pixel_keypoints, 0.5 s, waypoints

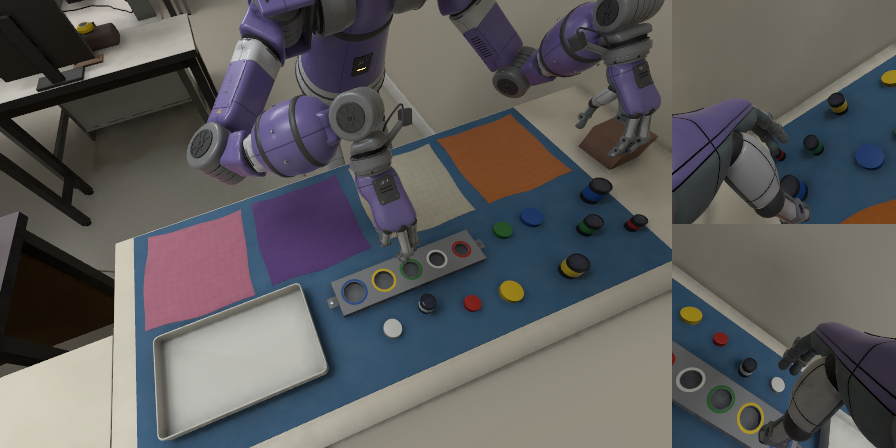R 103 17 568, 9 53 84, 39 76 -52, 68, tips 15 5 124, 24 86 126, 6 89 125, -10 40 66. L 531 -177 635, 9 53 84, -39 -76 52, 72, tips 15 -3 124, 24 -91 126, 6 -90 125, -10 -40 66. Base. Camera 674, -9 -53 -84

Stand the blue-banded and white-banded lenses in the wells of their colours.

R580497533562530515582569539t500510500i500495500m500491500r501500500 L809321548749375535784411546t500497500i500503500m500502500r500500500 B500500500
